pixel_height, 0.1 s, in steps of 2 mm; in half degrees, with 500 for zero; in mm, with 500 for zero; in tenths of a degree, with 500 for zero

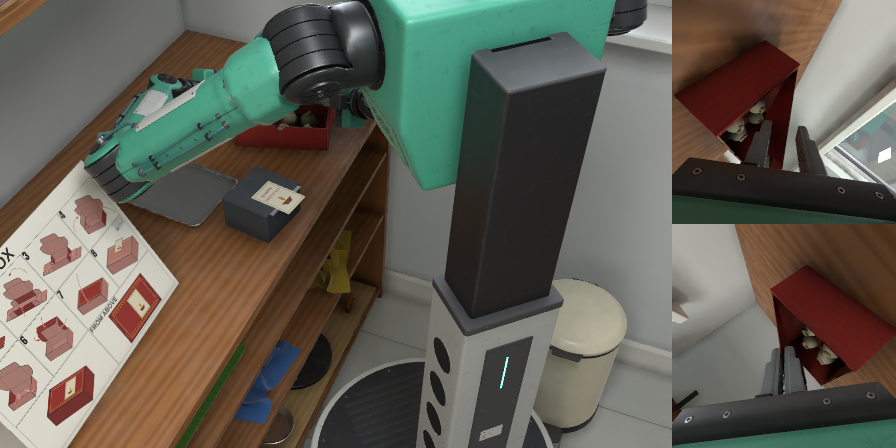R -36 1074 1529, -65 38 66, -3 85 -52, 3. L -214 1070 1537, 70 40 59, 3 -84 53, 30. Base. Camera 1999, 0 69 72, 100 1 0

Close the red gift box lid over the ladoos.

R321097462500500501497 L229093471496496497499 B500500500
